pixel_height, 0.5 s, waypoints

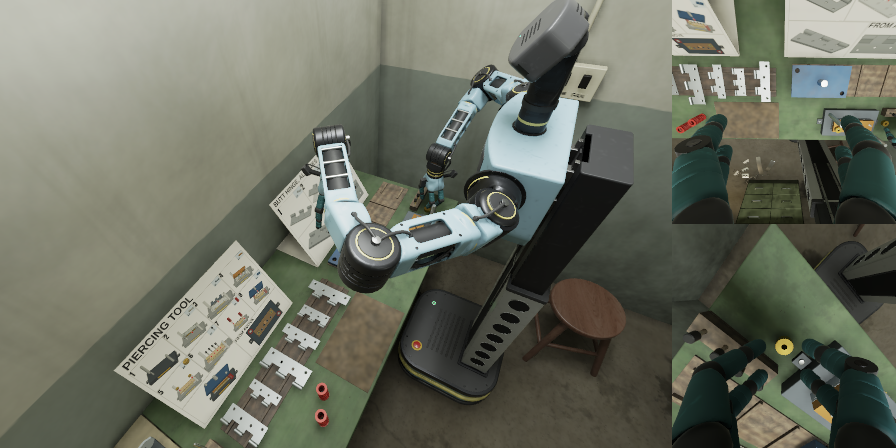R 301 939 919, 0 100 0, 25 0 -97, 36, tips 18 -26 131, 19 26 131, -19 26 131, -19 -26 131. L -46 640 608, 0 100 0, 49 0 87, 112, tips 19 66 131, 19 -66 131, -19 -66 131, -19 66 131. Base. Camera 1002, -6 75 66, 100 8 0

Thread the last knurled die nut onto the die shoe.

R431206015501500500499t500500500i500500500m500500500r500500500 L336209362 B500500500
